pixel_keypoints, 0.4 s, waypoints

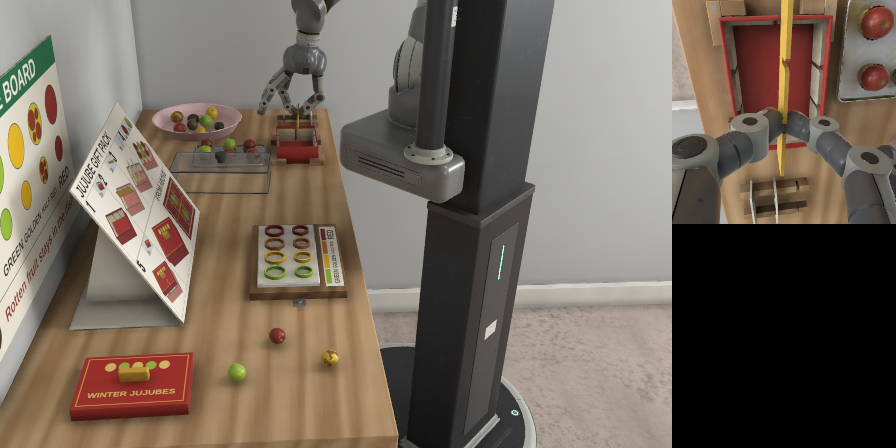R -99 -303 1851, -15 87 46, -99 -13 -8, 0, tips 0 -11 175, 30 94 176, 0 8 177, -30 94 176. Base. Camera 738, 2 -88 -47

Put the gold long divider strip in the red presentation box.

R469266506466333506459331506t500520490i500500500m500470483r500500500 B500500500
